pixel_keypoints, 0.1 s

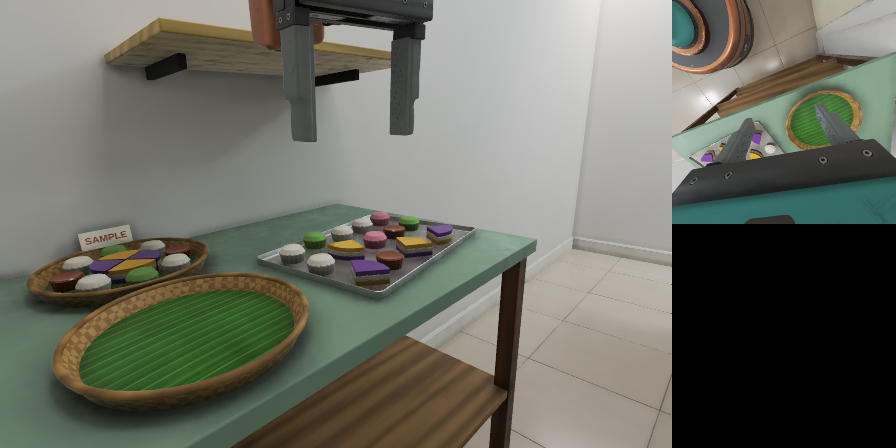R 16 -80 295, 2 96 29, -82 18 -54, 85. Camera 241, -4 -97 -25

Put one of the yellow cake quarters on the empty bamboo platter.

R546156675579370649493380703
